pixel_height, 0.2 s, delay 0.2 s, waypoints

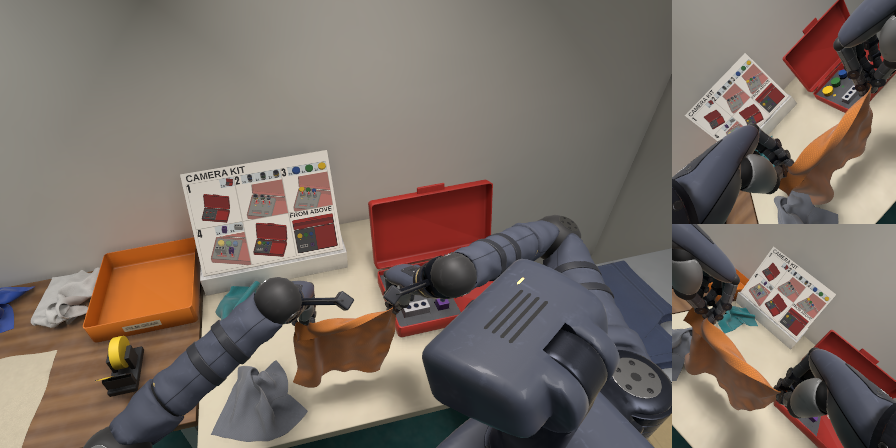R 71 715 570, -14 99 -1, -43 -5 90, 0, tips 13 44 123, 22 50 126, 2 48 126, -13 47 122, -27 49 110. L -106 711 539, 0 100 0, -4 0 -100, 0, tips 12 -51 120, 23 -53 125, 3 -58 126, -12 -50 122, -27 -52 109. Base. Camera 977, -4 64 76, 100 7 0

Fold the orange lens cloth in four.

R396309271502490486500t507533482i497478489m503490494r500501500l499501500 L309335248500510500501t507479488i498515493m502512494r500499500l500500500 B500500500
